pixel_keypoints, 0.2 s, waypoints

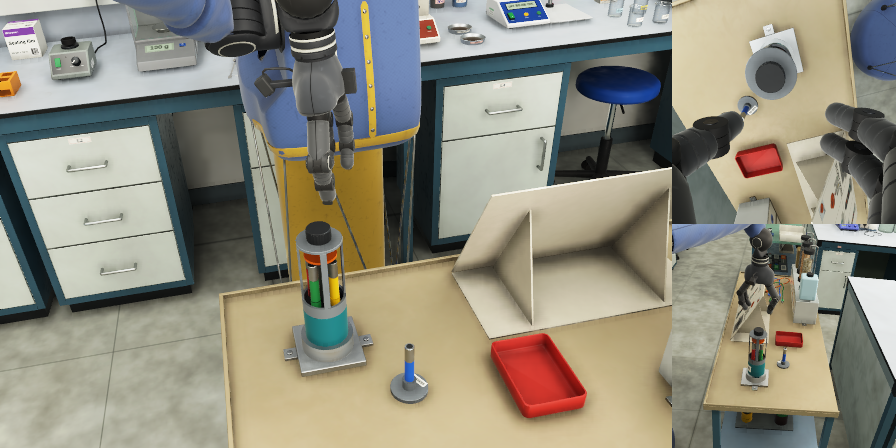R -6 -75 929, 12 83 55, 14 -56 82, 72, tips 0 -48 176, 15 46 178, -15 46 178. Camera 1584, -6 -83 -55

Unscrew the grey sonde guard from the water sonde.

R478316496473457496496409497t500500500i500500500m500501500
